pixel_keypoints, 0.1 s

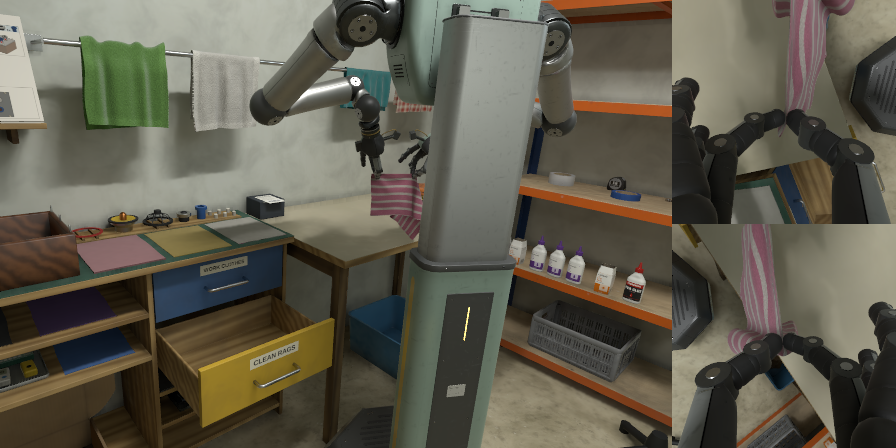R 267 -175 1527, -46 75 48, -21 -61 76, 0, tips 0 -10 144, 23 78 145, 0 6 146, -23 78 145. L 134 -170 1487, 17 75 64, 22 60 -77, 0, tips 0 11 144, 23 -78 145, 0 -6 145, -23 -78 145. Base. Camera 1286, 6 -96 -29

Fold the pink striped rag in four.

R596376509577422508575417508t500506498i500499500m500491496r500500500 L536375506541423507538418507t500495498i500499499m500505498r500499500 B500500500
